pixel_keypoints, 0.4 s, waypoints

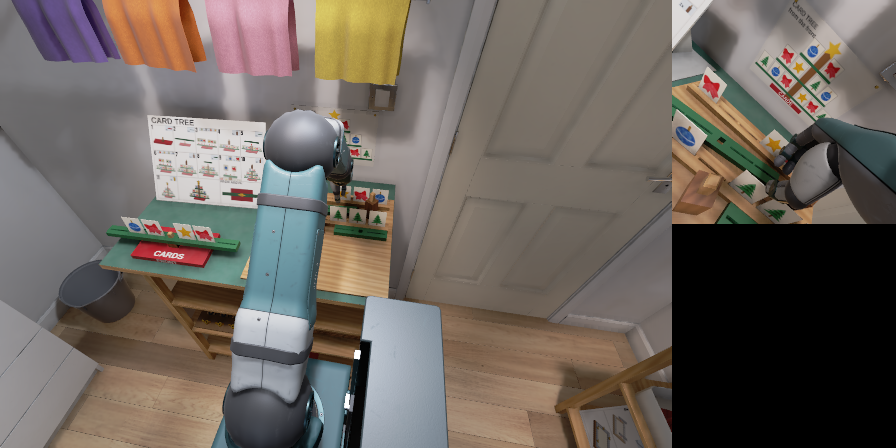R 9 -89 999, 0 68 73, 17 -72 67, 19, tips 15 30 124, 21 64 125, 4 64 125. Base. Head -80 47. Camera 1650, 0 -68 -73

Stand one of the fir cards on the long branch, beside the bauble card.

R502436549500485542503470547t500500500m500500500 B500500500
